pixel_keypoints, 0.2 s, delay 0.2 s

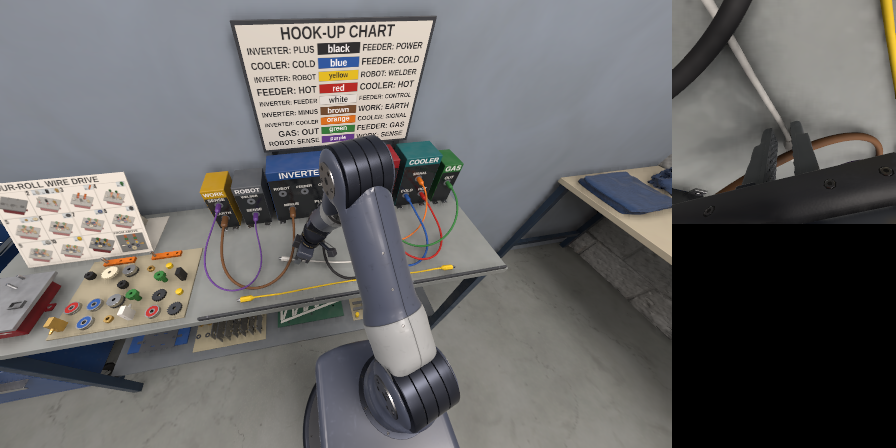R -137 124 821, -42 57 70, -13 73 -67, 18. Base. Head -8 48. Camera 718, 0 -67 -74

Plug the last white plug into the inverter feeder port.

R473526506463545506461557506 B500500500
